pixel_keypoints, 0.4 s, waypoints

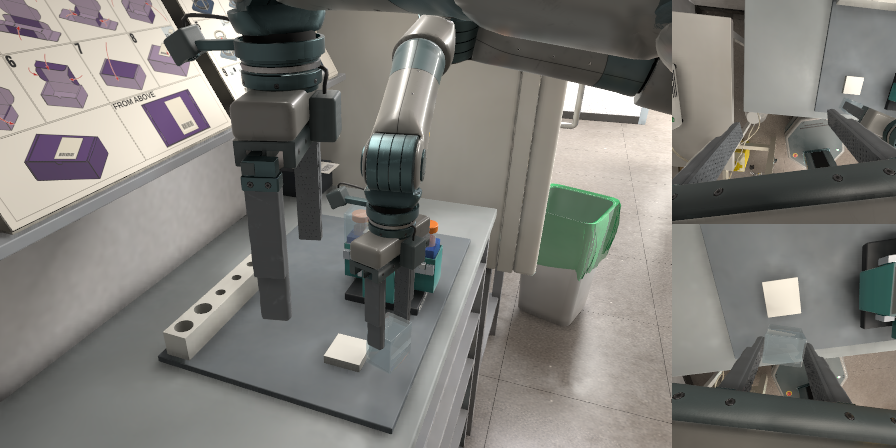R 79 154 784, 2 89 45, 63 -36 69, 57. L -38 36 497, 3 89 45, 16 -45 88, 128. Base. Camera 1484, -2 -89 -45

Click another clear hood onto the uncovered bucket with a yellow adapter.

R567372524541490542579479508 L451370500475501500439623500 B500500500
